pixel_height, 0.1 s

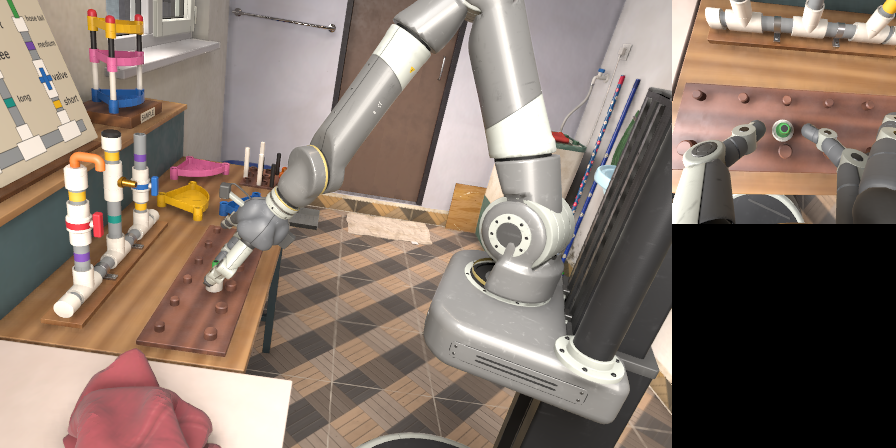R -153 493 805, -57 82 5, 3 -4 100, 49, tips 0 -37 176, 30 125 157, 0 34 178, -30 121 160. Base. Camera 544, 7 42 91, 99 -15 0

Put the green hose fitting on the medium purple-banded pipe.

R218273032500500500491t500505500i500500500m500495500r500504496 B500500500
